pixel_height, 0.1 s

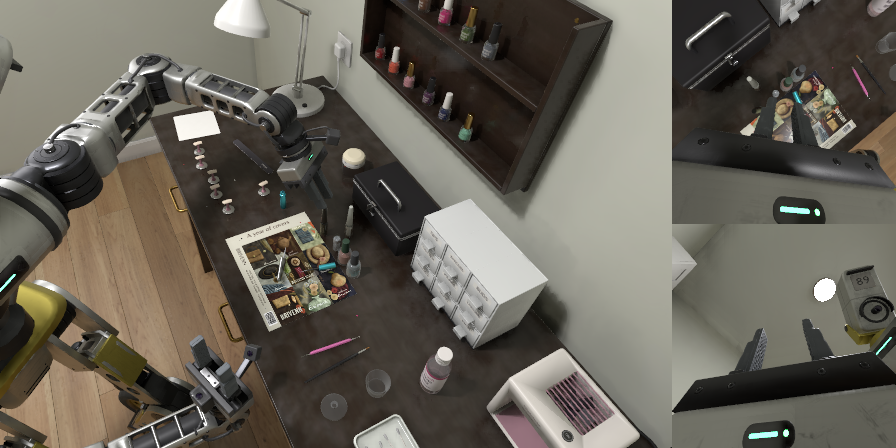R -151 648 298, 0 -100 0, -73 0 68, 51. L 7 711 688, 45 88 -17, -39 2 -92, 23. Camera 889, 4 75 66, 100 -5 0

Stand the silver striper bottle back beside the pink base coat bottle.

R210357241500500500500 L313195190499484496500
